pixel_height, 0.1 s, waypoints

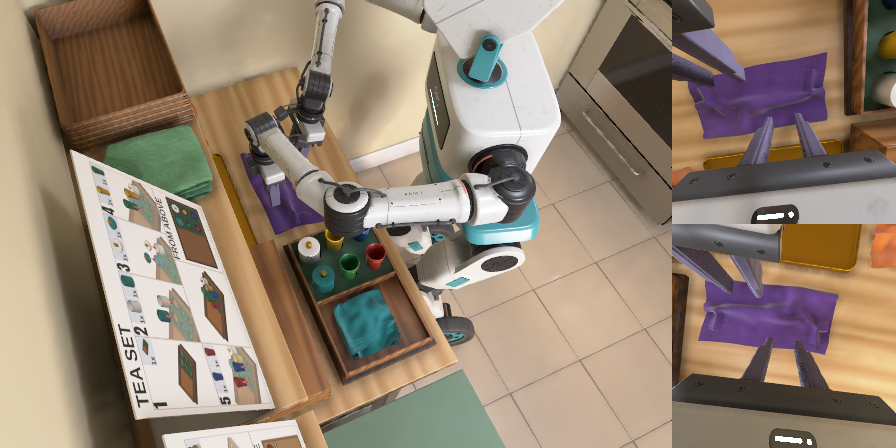R -83 1176 867, -24 96 -10, -38 0 92, 41. L -137 1176 754, 1 100 -1, 39 -1 -92, 41. Base. Camera 1230, 2 87 49, 100 -3 0

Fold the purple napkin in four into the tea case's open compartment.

R297164049500500500500 L266187049498501507501 B500500500
